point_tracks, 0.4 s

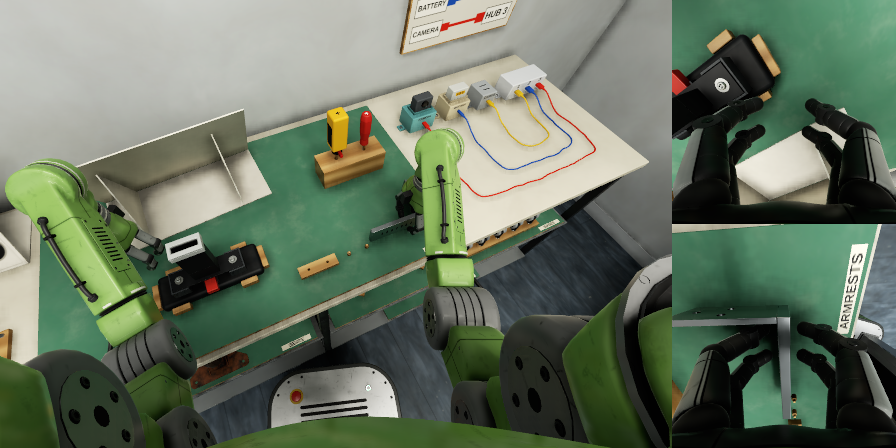R 198 -14 816, 0 50 86, 38 80 -47, 30, tips 19 -23 147, 18 23 146, -18 23 146, -18 -23 147. L -435 72 694, 0 50 86, -99 -11 6, 46, tips 18 31 147, 18 -31 147, -18 -31 147, -18 31 146. Base. Camera 743, 0 -50 -86
0: (422.1, 190.3, 0.712)
1: (406.5, 210.2, 0.828)
2: (415.9, 225.2, 0.805)
3: (0.019, -0.023, 0.147)
4: (0.018, 0.023, 0.146)
5: (-0.018, 0.023, 0.146)
6: (-0.018, -0.023, 0.147)
10: (103.9, 229.4, 0.590)
11: (124.4, 254.0, 0.696)
12: (152.6, 257.5, 0.691)
13: (0.018, 0.031, 0.147)
14: (0.018, -0.031, 0.147)
15: (-0.018, -0.031, 0.147)
16: (-0.018, 0.031, 0.146)
base: (0.000, 0.000, 0.000)

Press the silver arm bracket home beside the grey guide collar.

0: (421.4, 190.8, 0.714)
1: (406.0, 210.5, 0.830)
2: (415.3, 225.5, 0.807)
4: (0.018, 0.023, 0.147)
5: (-0.018, 0.023, 0.147)
10: (103.8, 229.5, 0.590)
11: (124.3, 254.0, 0.696)
12: (152.6, 257.5, 0.691)
14: (0.018, -0.032, 0.147)
